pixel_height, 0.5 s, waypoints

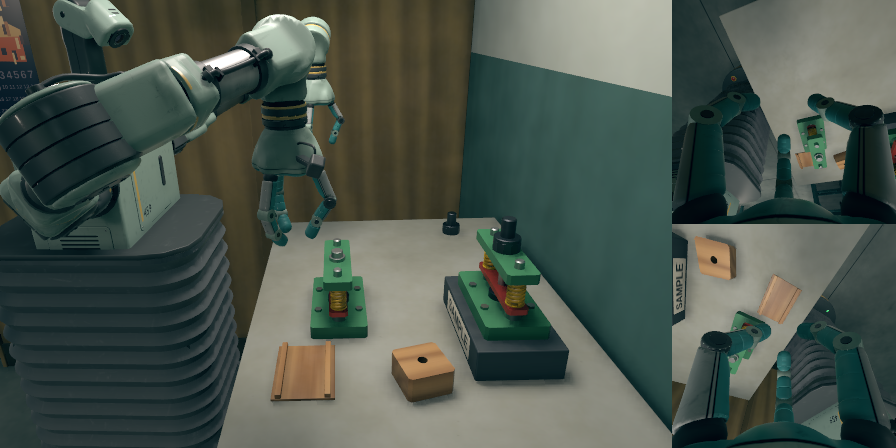R -69 274 649, 0 100 1, -100 0 3, 35, tips 0 -26 146, 22 13 147, -22 13 146. L -55 273 1215, 0 100 0, 97 0 25, 62, tips 0 39 146, 34 -19 146, -34 -20 147. Base. Camera 563, -1 38 92, 100 3 0

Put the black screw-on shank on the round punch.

R291227290500500500501t500501500i500500500m500500500 L315139290500500500501t500501500i500500501m500500500 B479566373
